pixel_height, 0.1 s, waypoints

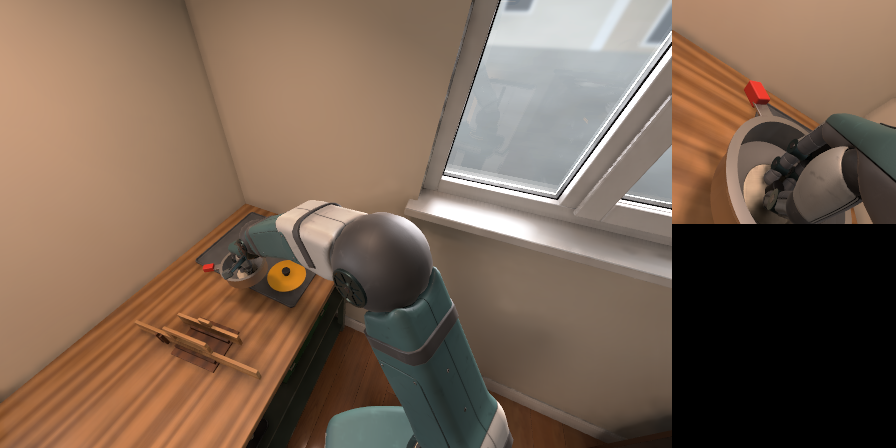R -262 584 454, -2 100 1, -70 -2 72, 3, tips 15 37 124, 25 55 126, 5 55 125. Base. Head 4 42. Camera 769, 0 67 74, 100 0 0

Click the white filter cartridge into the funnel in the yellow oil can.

R245268184500500500497t501515494i497493497m500491495 B495500498 E498500
